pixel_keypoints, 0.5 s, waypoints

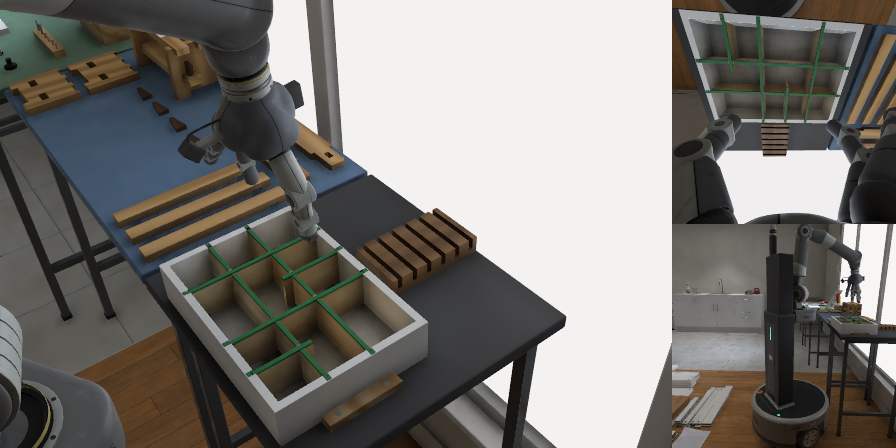R -79 -35 969, 13 69 71, -58 -53 62, 119, tips 0 -72 176, 30 125 157, 0 71 179, -30 124 157. Base. Camera 800, -6 -78 -62

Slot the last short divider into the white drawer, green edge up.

R401337468456488466400409475t500500500i500500499m500500500r500500500 B500500500
